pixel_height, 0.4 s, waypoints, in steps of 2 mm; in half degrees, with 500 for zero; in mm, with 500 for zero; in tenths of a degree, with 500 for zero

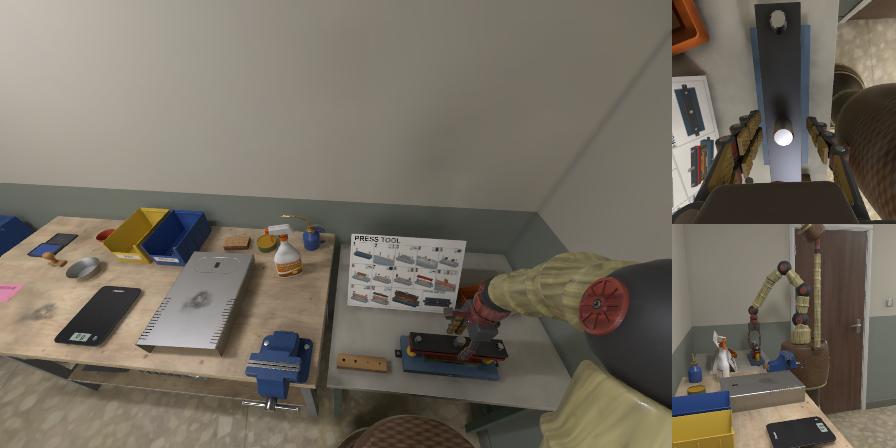R 378 772 297, 0 100 0, -9 0 -100, 64. Base. Camera 1752, 0 68 73, 100 0 0

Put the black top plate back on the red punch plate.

R467334524500500500500 B500500500
